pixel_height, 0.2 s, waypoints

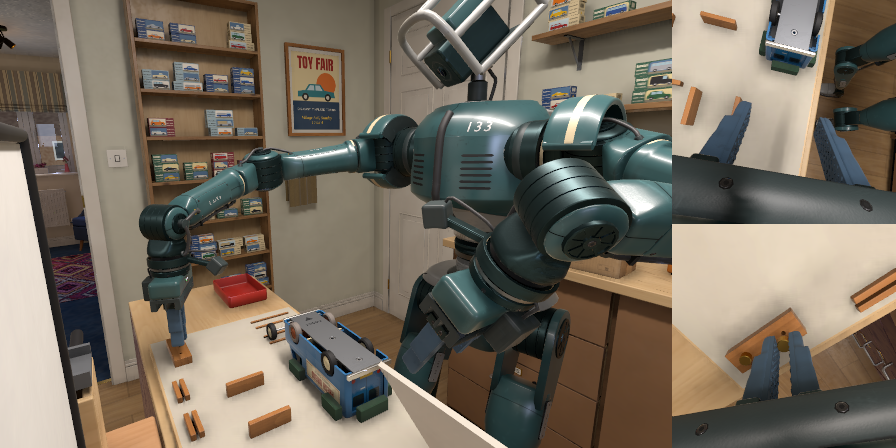R -289 333 623, 1 100 0, 18 0 -98, 11. L 107 224 379, -32 82 47, 84 1 54, 60. Base. Camera 390, 0 21 98, 100 2 0

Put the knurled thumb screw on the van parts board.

R178338052500499500489 L437348166 B500500500
